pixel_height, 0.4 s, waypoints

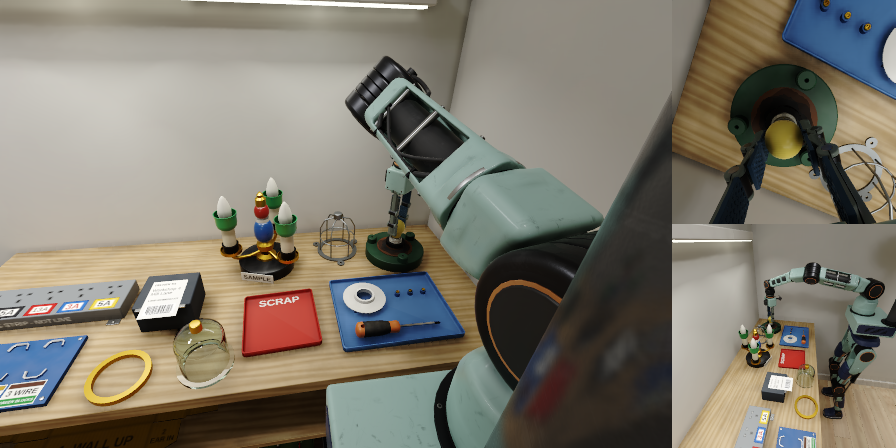R 191 473 796, 0 100 1, -64 0 -77, 41. Base. Camera 580, 1 51 86, 100 -2 0

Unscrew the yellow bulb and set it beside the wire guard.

R397224107499393499498 B500500500
